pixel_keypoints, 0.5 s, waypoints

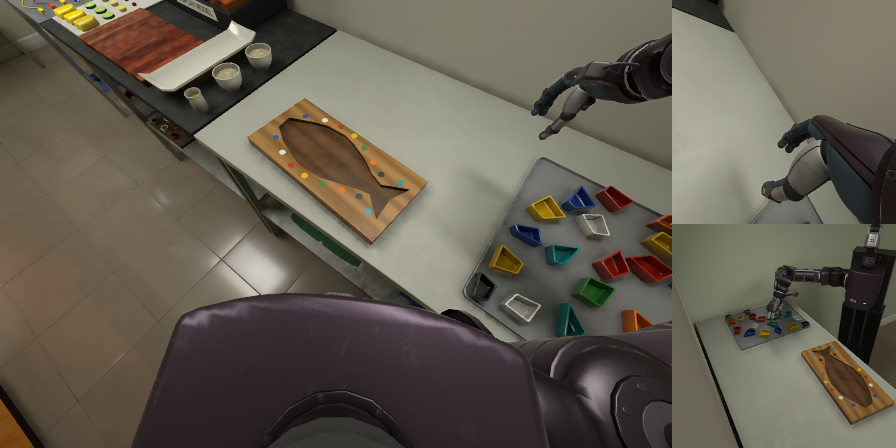R 374 -186 403, 0 40 92, 23 -89 39, 46, tips 13 9 105, 20 67 105, 5 69 105, -8 33 56, -18 32 51. Base. Camera 501, 0 -41 -91

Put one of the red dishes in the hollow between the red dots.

R872244477778365500778343469t500515500i500486500m500484500r500500500l500500500 B500500500
